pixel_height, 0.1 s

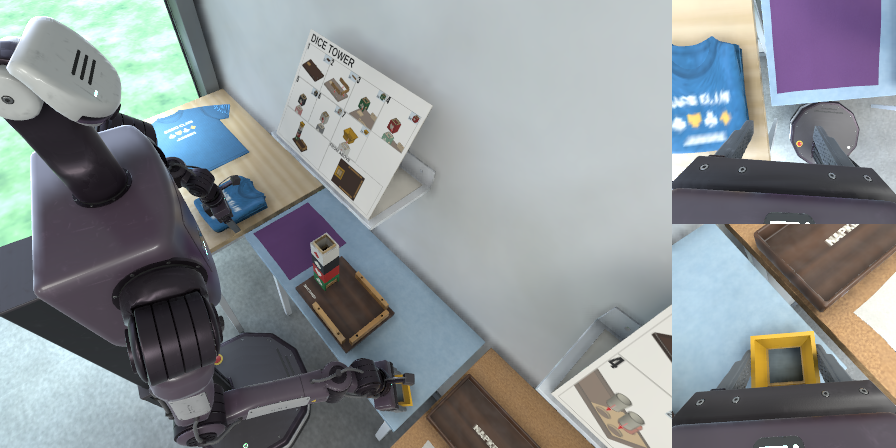R 165 1060 209, 51 86 2, 5 0 -100, 79. L -358 945 721, 18 98 10, 47 1 -88, 82. Base. Camera 1089, -1 80 59, 100 1 0

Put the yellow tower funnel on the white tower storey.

R398389036500499500487 L231218145 B500500500
